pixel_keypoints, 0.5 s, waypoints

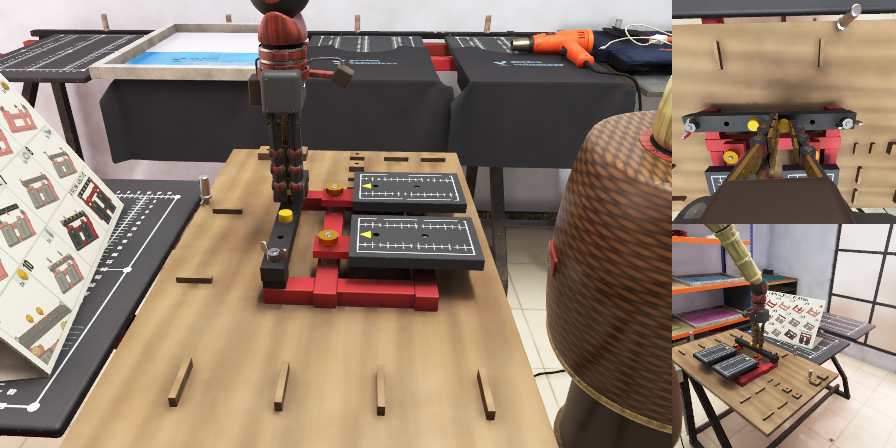R -69 -58 818, 1 87 50, 4 -50 87, 17. Camera 461, -1 -87 -50

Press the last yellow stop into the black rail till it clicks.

R449328502453450506455437497
